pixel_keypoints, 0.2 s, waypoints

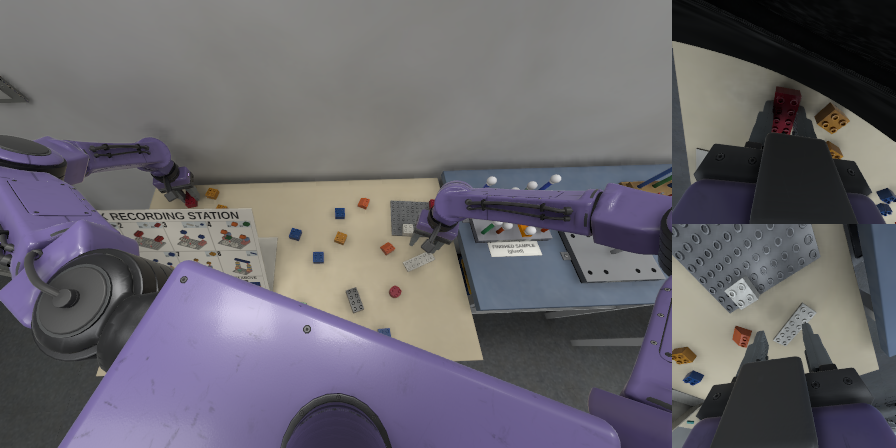R 251 57 739, -4 52 86, 93 34 -16, 50. L -490 -92 865, 0 43 90, 97 -20 10, 30. Base. Head 20 64. Camera 759, 0 -43 -90

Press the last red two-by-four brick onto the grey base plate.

R592530468564552472587571466 L334426500357458498351459502 B500500500 E500500
